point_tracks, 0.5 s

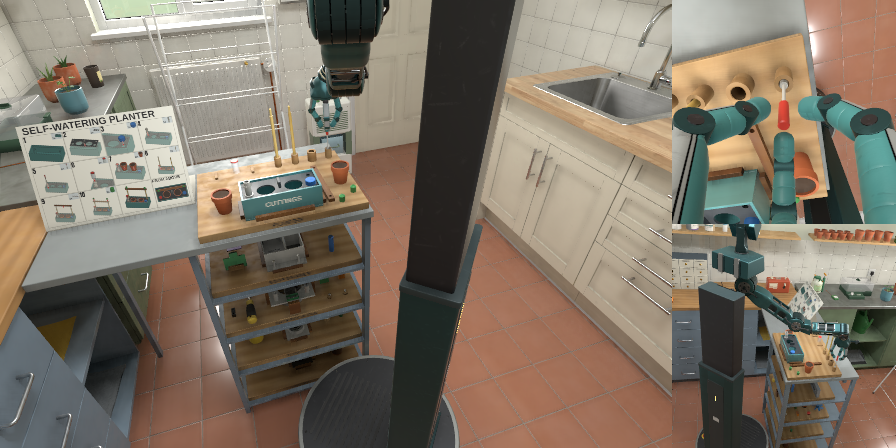R -32 -335 1290, 4 79 61, 90 24 -37, 27, tips 0 -21 153, 19 11 153, -19 11 153. Base. Camera 661, -4 -79 -61
0: (323.5, 87.5, 1.217)
1: (319.4, 122.5, 1.299)
2: (331.9, 124.5, 1.281)
3: (0.000, -0.021, 0.153)
4: (0.019, 0.011, 0.153)
5: (-0.019, 0.011, 0.153)
base: (0.000, 0.000, 0.000)

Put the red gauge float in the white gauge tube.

0: (323.4, 87.6, 1.216)
1: (322.0, 122.9, 1.295)
2: (329.2, 124.0, 1.284)
3: (0.000, -0.010, 0.153)
4: (0.010, 0.006, 0.153)
5: (-0.010, 0.006, 0.153)
